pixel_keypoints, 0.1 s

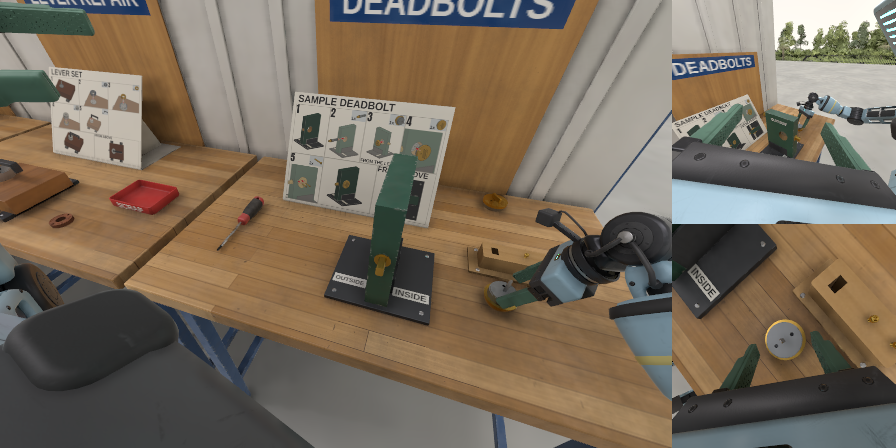R 337 122 530, -31 48 82, 72 -45 53, 72. L -241 -150 241, 96 -12 25, 25 79 -55, 110. Base. Camera 491, 0 -76 -65

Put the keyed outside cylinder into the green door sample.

R730567525660620523679579520 B500500500
